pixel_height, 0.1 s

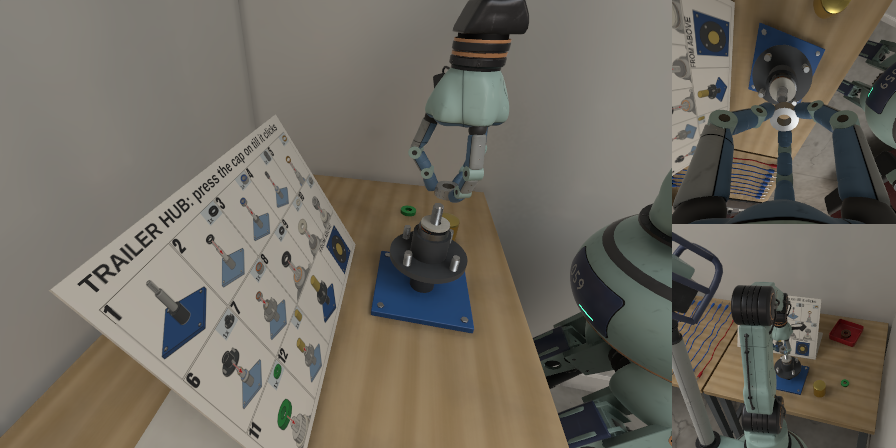R 159 204 400, 0 100 -1, 91 0 -41, 27, tips 0 -20 146, 18 12 146, -19 13 146. Base. Camera 418, 0 56 83, 100 -1 0

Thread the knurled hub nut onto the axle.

R444186206501498500485t500508497i491494496m509494496 B500500500
